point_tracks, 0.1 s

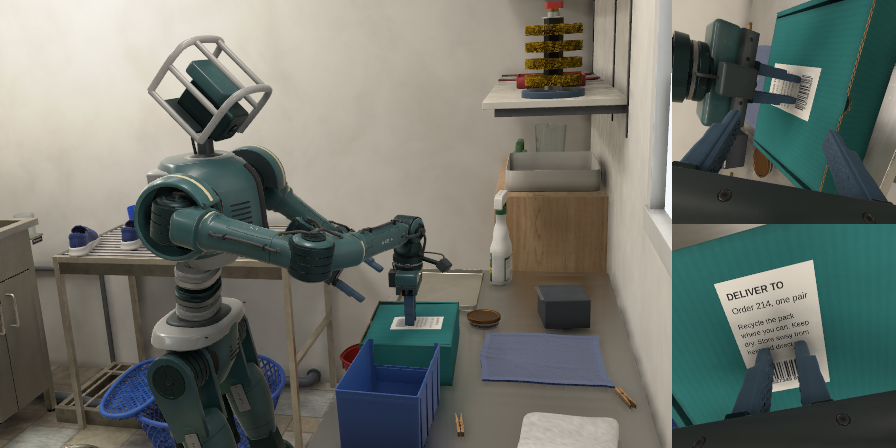R 170 214 1688, 6 97 24, -22 24 -95, 22. L 75 137 1727, 79 56 -26, -47 82 33, 77. Base. Camera 1598, -6 -97 -24
0: (407.8, 266.5, 1.660)
1: (410.7, 313.6, 1.708)
2: (408.5, 320.2, 1.668)
10: (326.9, 252.5, 1.758)
11: (357.3, 298.0, 1.743)
12: (377.5, 265.0, 1.711)
base: (0.000, 0.000, 0.000)

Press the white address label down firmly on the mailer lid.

0: (407.5, 266.8, 1.661)
1: (410.3, 313.9, 1.709)
2: (408.1, 320.5, 1.669)
10: (327.2, 252.4, 1.757)
11: (357.7, 298.0, 1.743)
12: (377.9, 264.9, 1.711)
